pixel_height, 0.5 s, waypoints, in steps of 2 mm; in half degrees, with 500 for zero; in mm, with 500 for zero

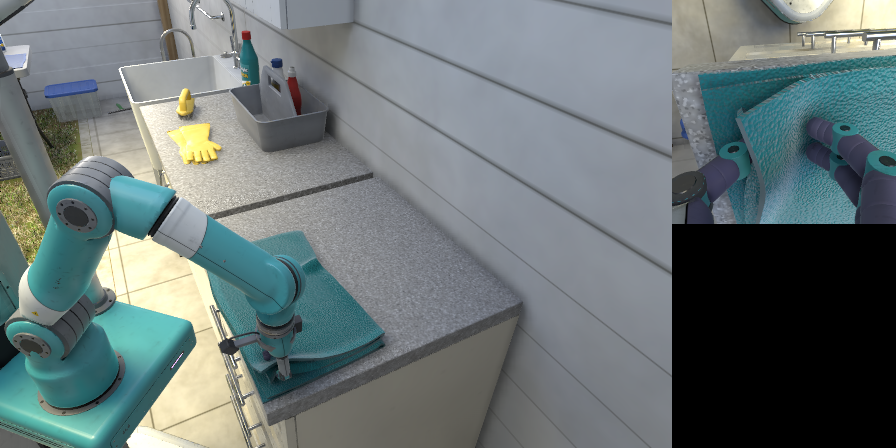R -106 678 517, -8 99 15, -44 -17 88, 27, tips 0 -20 123, 10 21 123, -10 21 123. Camera 1578, 0 58 81, 100 0 0

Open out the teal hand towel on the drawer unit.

R275362450500500500481t500511500i500491500m500491500
